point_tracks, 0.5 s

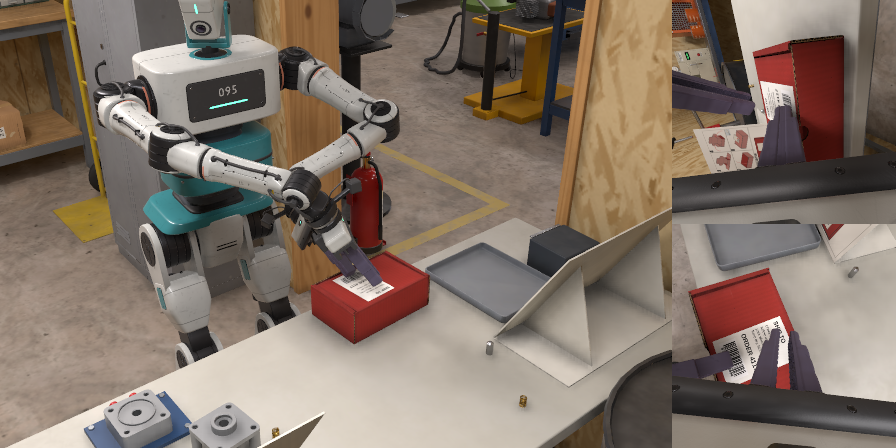R 77 108 1596, 55 67 49, 19 47 -86, 13. L 26 100 1677, 58 72 -38, -28 61 74, 0. Base. Camera 1812, -2 -87 -49
0: (340.6, 236.7, 1.537)
1: (370.6, 271.0, 1.610)
2: (374.2, 279.5, 1.582)
10: (315.7, 228.8, 1.722)
11: (345.8, 271.4, 1.684)
12: (348.5, 266.2, 1.670)
base: (0.000, 0.000, 0.000)

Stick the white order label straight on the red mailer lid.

0: (307.5, 223.2, 1.491)
1: (338.0, 253.4, 1.584)
2: (345.4, 273.5, 1.517)
10: (307.3, 208.7, 1.722)
11: (334.3, 256.4, 1.700)
12: (342.4, 240.5, 1.655)
